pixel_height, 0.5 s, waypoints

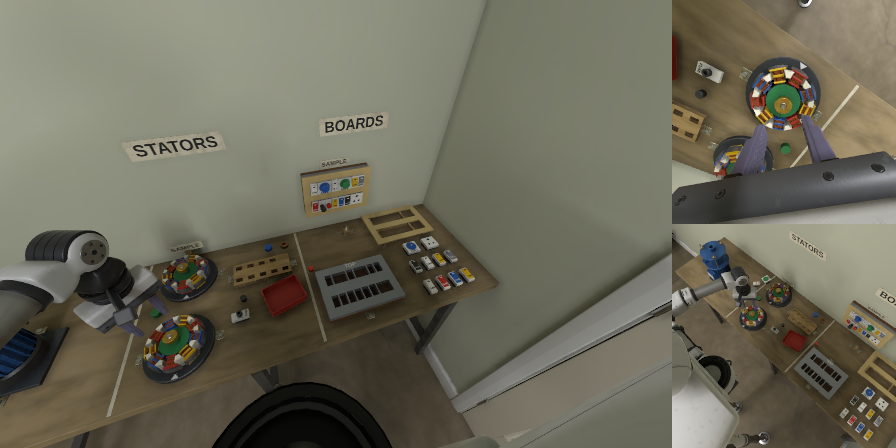R -398 494 229, -1 100 0, -46 0 -89, 44. Base. Camera 645, 0 68 73, 100 0 0

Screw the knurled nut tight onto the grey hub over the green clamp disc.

R136308200500500500500 B500500500
